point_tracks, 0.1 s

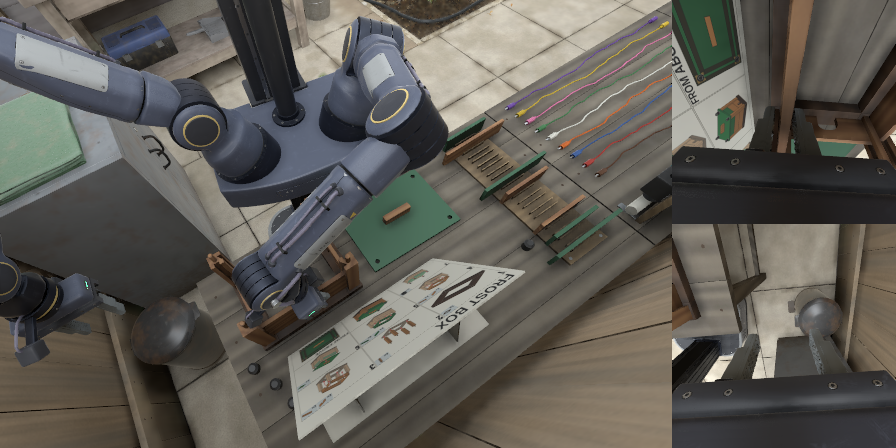R -443 178 603, 9 46 88, -84 51 -19, 56. L -34 146 692, 37 26 89, -54 -73 43, 20. Base. Camera 777, -9 -46 -88
0: (43.3, 301.7, 0.497)
1: (119.5, 305.9, 0.610)
2: (80.0, 329.0, 0.596)
10: (292.2, 285.8, 0.585)
11: (314.5, 283.0, 0.701)
12: (324.0, 298.0, 0.683)
base: (0.000, 0.000, 0.000)

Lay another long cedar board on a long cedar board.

0: (43.3, 301.8, 0.497)
1: (119.5, 306.0, 0.610)
2: (79.9, 329.0, 0.596)
10: (292.3, 285.4, 0.586)
11: (313.9, 281.7, 0.702)
12: (324.7, 298.7, 0.683)
